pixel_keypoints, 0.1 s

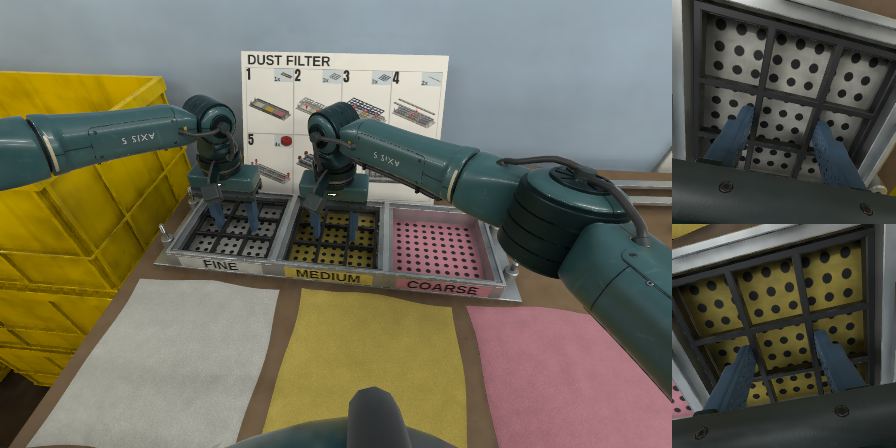R -2 15 613, 0 73 68, -99 -8 9, 56. L -191 -3 633, 0 74 68, -99 -9 9, 56. Base. Head 6 43. Camera 464, 0 -73 -68

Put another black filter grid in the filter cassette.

R498436508515516507481511506 L388422506385496505418500506 B500500500
